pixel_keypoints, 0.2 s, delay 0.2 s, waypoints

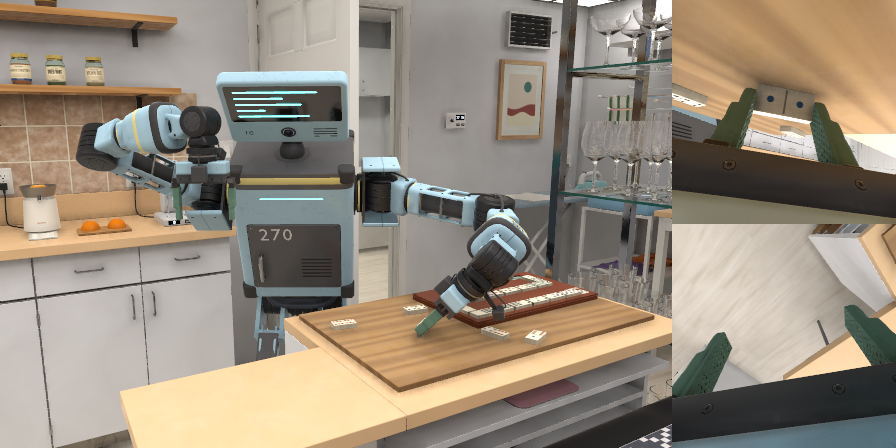R -298 -22 1252, 1 98 18, 100 0 -2, 110. L 197 218 1192, -58 67 45, -48 17 -86, 53. Base. Camera 470, -1 -98 -18

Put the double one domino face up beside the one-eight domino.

R367406500 L626592499584650503593637495 B500500500
